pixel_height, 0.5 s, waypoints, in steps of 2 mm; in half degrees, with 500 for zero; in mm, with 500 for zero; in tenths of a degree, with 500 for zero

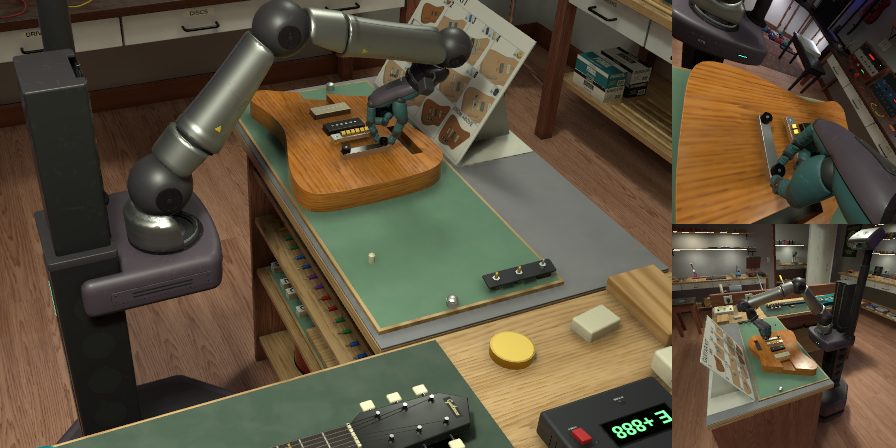R 120 889 1554, -1 100 0, -97 -1 25, 5, tips 15 32 124, 16 61 125, 6 44 73, -10 40 64, -21 40 58. Base. Camera 1831, 1 58 81, 100 -2 0

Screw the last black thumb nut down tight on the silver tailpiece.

R383136471499597500495t501508498i502491497m500500494r500501495l500500496 B500500500
